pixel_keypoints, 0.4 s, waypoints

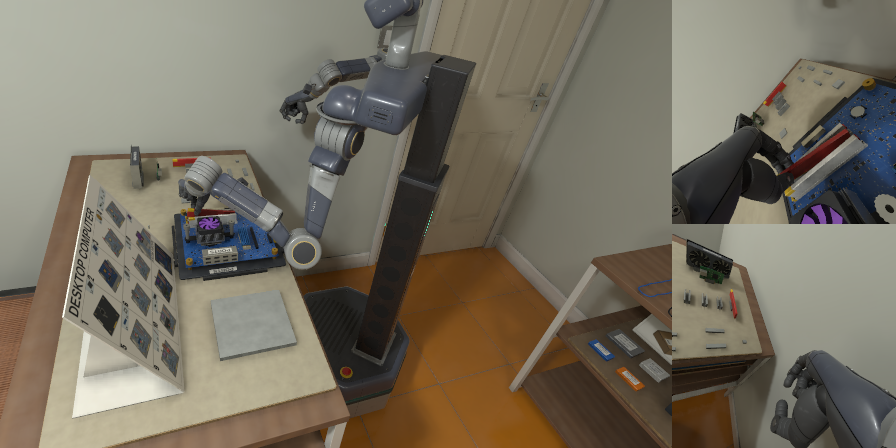R -158 -375 1535, -14 80 58, -90 -34 26, 9, tips 17 30 107, 18 65 108, 7 43 74, -10 41 66, -21 39 59. L -398 -41 1186, -32 73 60, 29 68 -68, 0, tips 15 -40 123, 23 -54 125, 6 -54 125, -10 -42 56, -22 -42 51. Base. Camera 797, 14 -80 -58

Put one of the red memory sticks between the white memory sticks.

R459300500461351499452345501t500500500i500501500m500500500r500500500l500500499 L368427500362481500362474500t509453466i494525486m498525483r500500500l500500500 B500500500
